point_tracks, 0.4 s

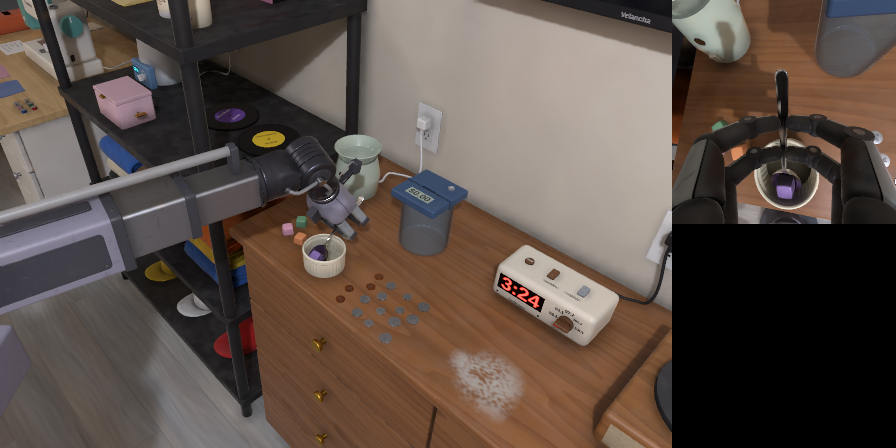R 15 -2 1131, 24 39 89, 74 52 -43, 4, tips 18 -10 130, 18 10 130, -18 8 130, -18 -10 131. Camera 782, 0 -78 -62
0: (327.6, 196.4, 1.024)
1: (338.2, 218.8, 1.136)
2: (346.9, 224.9, 1.126)
3: (0.018, -0.010, 0.130)
4: (0.018, 0.010, 0.130)
5: (-0.018, 0.008, 0.130)
6: (-0.018, -0.010, 0.131)

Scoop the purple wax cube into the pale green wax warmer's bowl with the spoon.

0: (336.0, 194.2, 1.038)
1: (343.3, 220.8, 1.147)
2: (350.4, 225.9, 1.138)
3: (0.018, -0.007, 0.129)
4: (0.018, 0.004, 0.127)
5: (-0.018, 0.006, 0.129)
6: (-0.018, -0.004, 0.127)
